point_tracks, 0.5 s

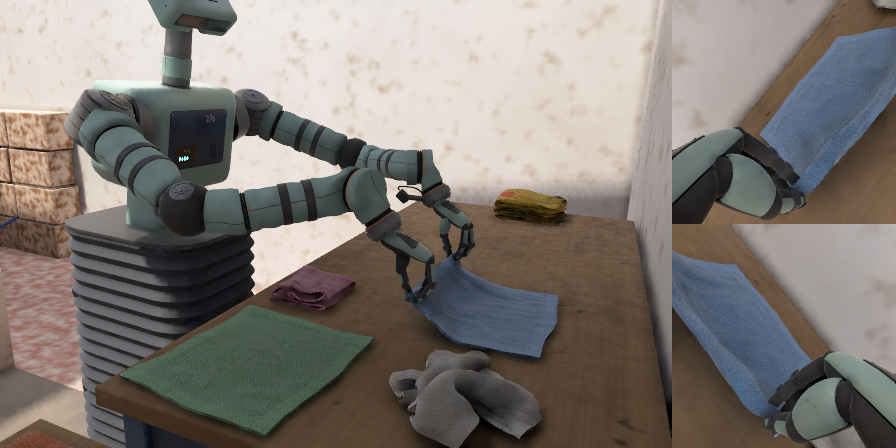R 135 119 941, -1 97 25, 95 9 -31, 3, tips 13 32 105, 18 48 105, 3 48 105. L 252 64 1160, -1 97 24, -83 -15 54, 4, tips 13 -31 105, 18 -47 105, 4 -48 105. Base. Camera 1214, 1 -97 -25
0: (415.8, 224.8, 0.912)
1: (406.2, 291.0, 0.945)
2: (419.3, 292.7, 0.938)
3: (0.013, 0.032, 0.105)
4: (0.018, 0.048, 0.105)
5: (0.003, 0.048, 0.105)
10: (456.9, 197.9, 1.131)
11: (447.7, 252.1, 1.166)
12: (458.4, 254.0, 1.153)
13: (0.013, -0.031, 0.105)
14: (0.018, -0.047, 0.105)
15: (0.004, -0.048, 0.105)
base: (0.000, 0.000, 0.000)

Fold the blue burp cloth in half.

0: (415.2, 198.2, 0.902)
1: (405.8, 266.1, 0.935)
2: (418.3, 267.5, 0.928)
3: (0.014, 0.033, 0.104)
5: (0.003, 0.047, 0.105)
10: (455.1, 176.0, 1.121)
11: (446.6, 231.3, 1.157)
12: (455.9, 232.8, 1.146)
13: (0.013, -0.033, 0.105)
14: (0.018, -0.044, 0.105)
